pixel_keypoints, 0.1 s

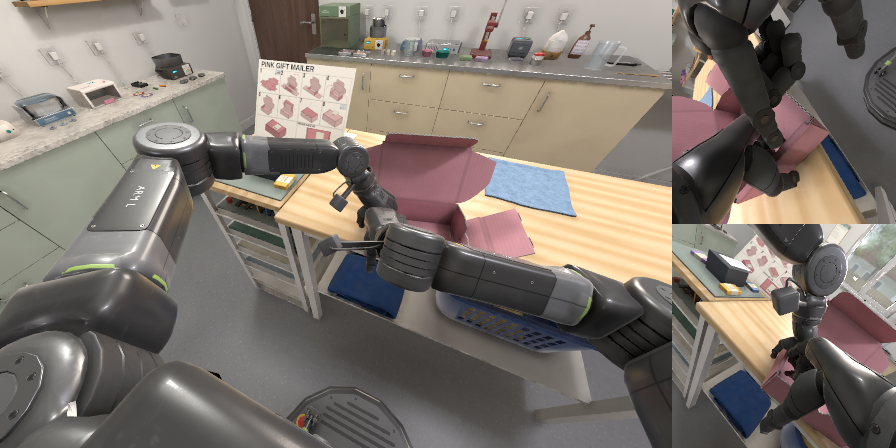R 73 40 516, -5 48 88, 5 -88 48, 72, tips 15 -12 123, 15 105 124, 6 43 74, -10 41 66, -21 40 59. L 99 12 629, -9 52 85, -93 -35 11, 28, tips 15 -17 124, 16 -76 126, 6 -44 74, -10 -40 67, -21 -39 60. Base. Head 24 44. Camera 1354, -3 -68 -74

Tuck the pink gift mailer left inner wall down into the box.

R544484500532553503531500497t500500500i500500500m500500500l500500500 L552467491526502486547512494t499500501i500500500m500500500r500500500l501500499 B500500500
